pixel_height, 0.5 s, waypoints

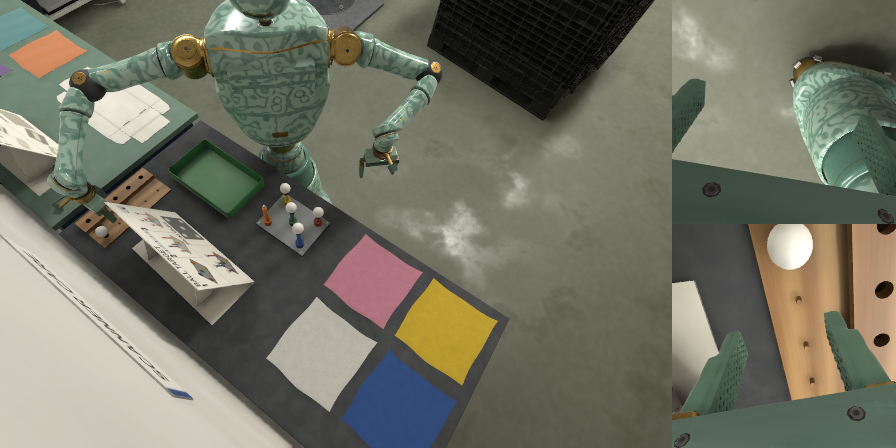R -738 1117 622, 1 100 2, -84 0 54, 58. L 198 1127 829, 0 100 0, -99 0 -16, 110. Base. Camera 1227, 3 88 47, 100 -4 0

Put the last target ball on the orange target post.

R092224093499505501500 L376172100 B500500500
